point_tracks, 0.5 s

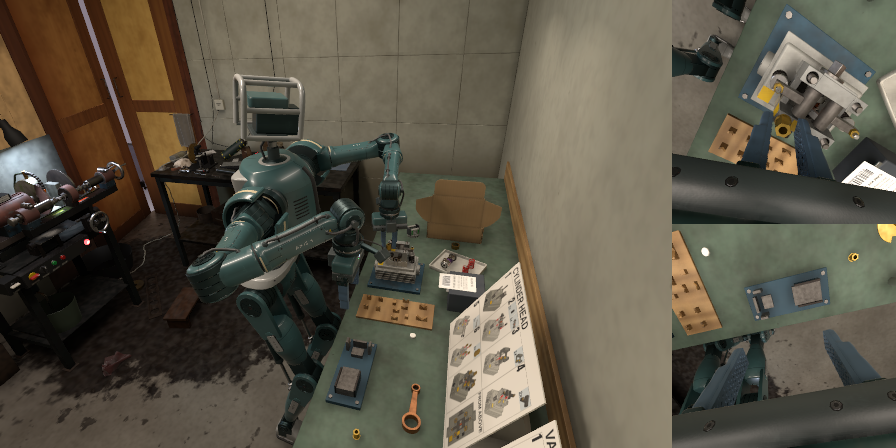R 33 161 907, 5 86 52, -29 51 -81, 80. L 182 72 1301, 6 86 51, 100 -7 0, 24. Base. Camera 882, -6 -86 -51
0: (347.4, 249.1, 0.845)
1: (354.0, 277.1, 0.947)
2: (343.1, 304.3, 0.866)
10: (388.4, 213.5, 1.240)
11: (394.3, 243.5, 1.301)
12: (381.5, 244.4, 1.301)
base: (0.000, 0.000, 0.000)

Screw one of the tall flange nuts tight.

0: (347.4, 249.0, 0.845)
1: (354.0, 277.0, 0.947)
2: (343.1, 304.3, 0.866)
10: (388.4, 213.5, 1.240)
11: (389.3, 240.6, 1.318)
12: (386.4, 247.5, 1.283)
